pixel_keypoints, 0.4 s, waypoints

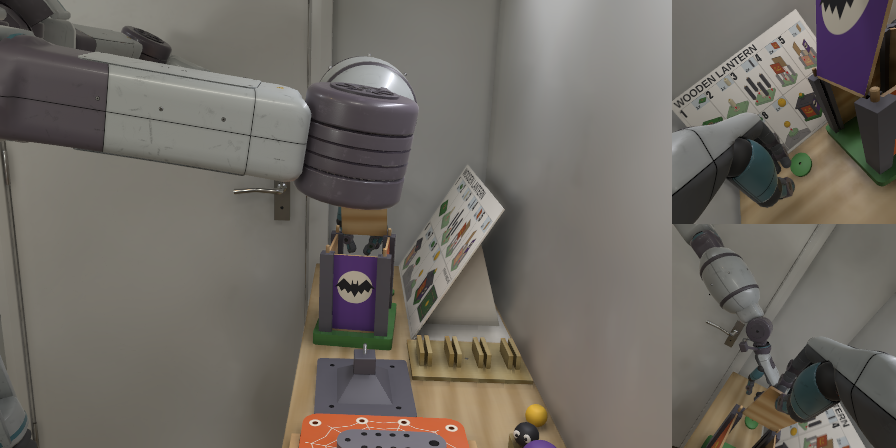R 38 -105 1345, 5 81 59, 15 -59 79, 0, tips 22 49 153, 31 68 155, 6 69 154. L 57 51 1594, -3 96 27, -99 -7 16, 16, tips 21 -39 153, 30 -76 155, 6 -77 155. Base. Camera 1414, 2 -96 -27

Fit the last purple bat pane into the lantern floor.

R521321565521410536522407538t503517494i499488495m500493497 L525457500513530500532532500t500500501i500500500 B500500500
